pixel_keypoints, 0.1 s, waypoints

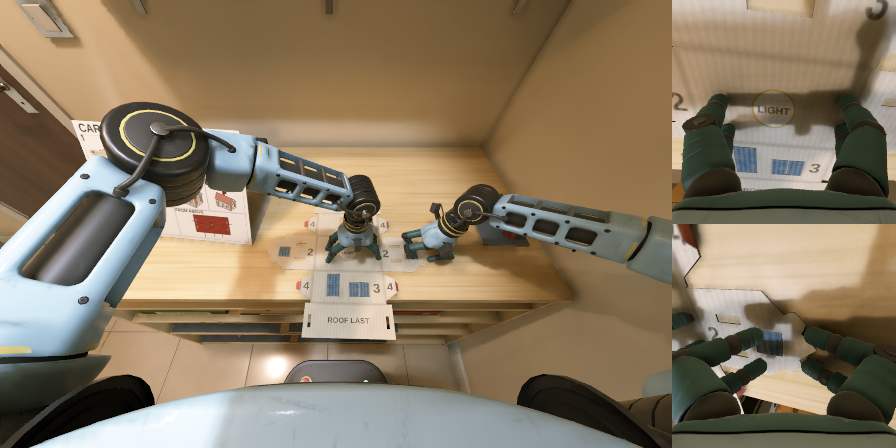R 227 85 625, -26 57 78, 97 17 19, 35, tips 19 -26 110, 19 25 110, -19 26 110, -19 -26 110. L 45 77 614, -1 58 81, 100 -5 4, 112, tips 19 66 131, 19 -66 131, -19 -67 131, -19 69 130. Base. Head 0 54. Camera 555, 0 -59 -81

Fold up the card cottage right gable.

R604509502567542500587546503t500500500i500501501m500500500r500500500 L520505513538540510494545509t501502499i500504501m500508503r500496502 B500500500 E497497
